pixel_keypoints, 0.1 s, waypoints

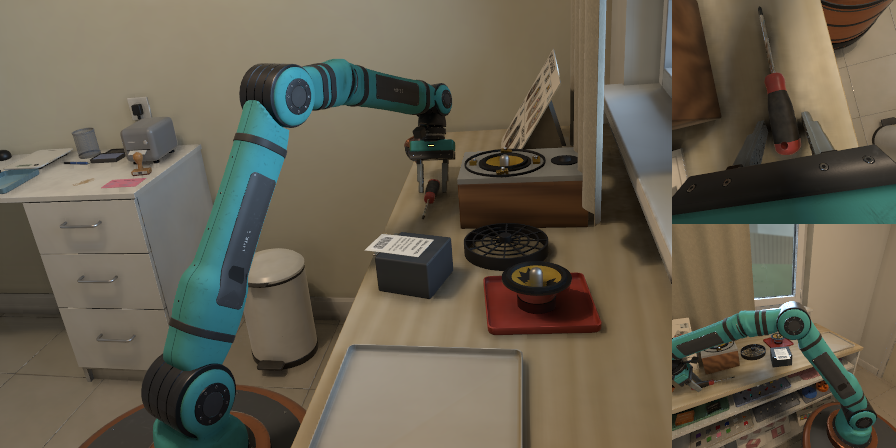R 248 -92 1715, 1 100 -1, -95 1 30, 49. Camera 641, -13 -91 -39

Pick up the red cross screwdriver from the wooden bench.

R595376500607445501583446499
